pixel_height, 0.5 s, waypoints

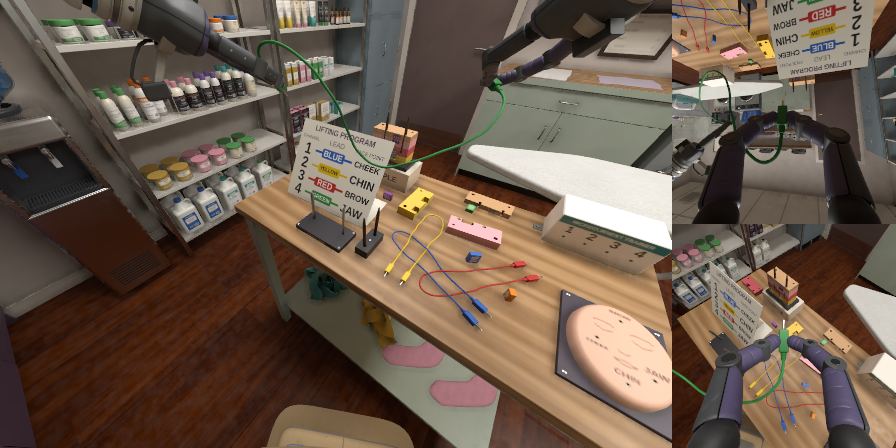R 236 74 388, -8 66 75, 99 0 10, 6, tips 0 -12 146, 0 11 146. L -95 75 387, 65 54 53, -63 0 78, 5, tips 0 9 145, 0 -13 146. Base. Camera 460, 0 69 73, 100 0 0

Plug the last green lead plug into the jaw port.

R495076386500500500494t500514494i500480490 L269077385500500500495t500474484i500539475 B489478499
